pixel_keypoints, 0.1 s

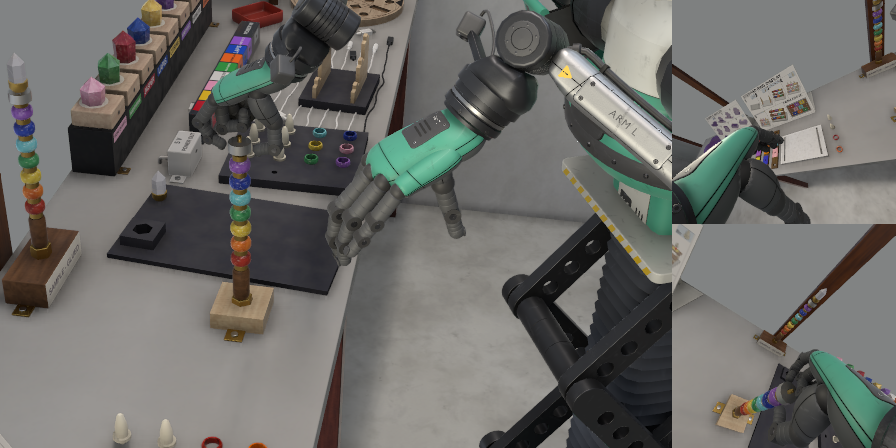R -122 -90 1390, -3 84 55, -96 -19 22, 22, tips 16 21 107, 17 72 108, 6 44 65, -10 42 57, -22 41 51. L 59 9 1043, -3 84 55, 97 -10 21, 96, tips 15 12 123, 21 -106 124, 4 -106 125, -13 -107 122, -28 -104 102. Base. Camera 1751, 4 -84 -55

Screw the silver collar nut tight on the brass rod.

R402265501421392507384396494t500500499i500501500m500499507r500499507l500499503 L569347500618503500502522500 B500500500
